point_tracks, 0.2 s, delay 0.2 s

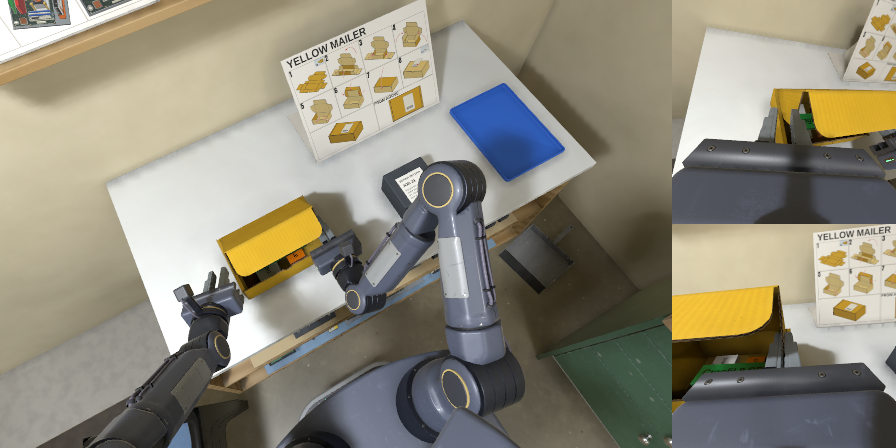R -45 -3 1045, -49 -71 50, 87 -47 17, 2. L -255 112 947, -12 -52 84, 94 -34 -8, 18. Base. Camera 1078, -3 -40 -92
0: (340.9, 259.5, 0.984)
1: (312.0, 223.9, 1.043)
2: (320.1, 219.5, 1.047)
10: (210.7, 313.3, 0.846)
11: (225.5, 271.7, 0.945)
12: (209.3, 277.6, 0.948)
base: (0.000, 0.000, 0.000)

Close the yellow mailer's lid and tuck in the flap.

0: (341.4, 262.3, 0.998)
1: (312.9, 224.9, 1.050)
2: (320.3, 221.0, 1.053)
10: (192.6, 268.1, 0.814)
11: (223.7, 249.6, 0.929)
12: (208.6, 257.2, 0.935)
